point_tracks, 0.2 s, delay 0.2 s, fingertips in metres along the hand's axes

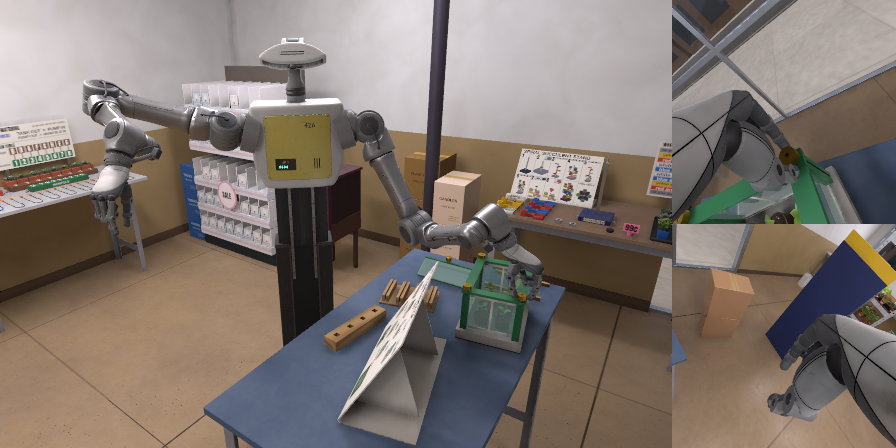R -539 4 1131, 2 93 37, -12 37 -92, 21, tips 14 24 134, 17 77 136, 7 47 80, -11 43 71. L 527 198 1273, 3 93 37, -92 -12 38, 11, tips 15 -30 135, 17 -69 136, 7 -47 80, -11 -44 71. Base. Camera 851, -2 -93 -37
0: (110.5, 178.4, 1.087)
1: (124.8, 221.7, 1.150)
2: (115.5, 227.8, 1.112)
3 thumb: (0.014, 0.024, 0.134)
4 index: (0.017, 0.077, 0.136)
5 middle: (0.007, 0.047, 0.080)
6 ring: (-0.011, 0.043, 0.071)
10: (527.3, 255.0, 1.228)
11: (515.8, 292.3, 1.278)
12: (527.7, 294.3, 1.267)
13 thumb: (0.015, -0.030, 0.135)
14 index: (0.017, -0.069, 0.136)
15 middle: (0.007, -0.047, 0.080)
16 ring: (-0.011, -0.044, 0.071)
base: (0.000, 0.000, 0.000)

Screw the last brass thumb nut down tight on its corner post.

0: (110.5, 178.5, 1.087)
1: (124.8, 221.7, 1.150)
2: (115.5, 227.8, 1.112)
4 index: (0.016, 0.077, 0.135)
10: (527.2, 255.2, 1.228)
11: (518.1, 292.3, 1.279)
12: (525.4, 294.6, 1.267)
13 thumb: (0.018, -0.054, 0.128)
14 index: (0.019, -0.051, 0.130)
15 middle: (0.007, -0.047, 0.077)
16 ring: (-0.011, -0.044, 0.068)
